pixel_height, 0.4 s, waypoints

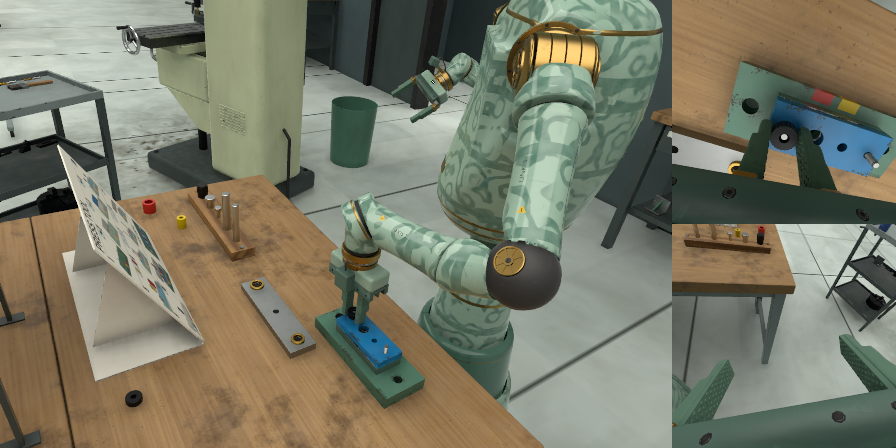R 252 461 1485, -80 57 -19, -45 -37 81, 110. L 85 628 709, 1 100 0, 64 -1 -76, 26. Base. Camera 699, 4 52 85, 100 -8 0

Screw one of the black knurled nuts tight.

R403105237 L353311071501607500495 B500500499
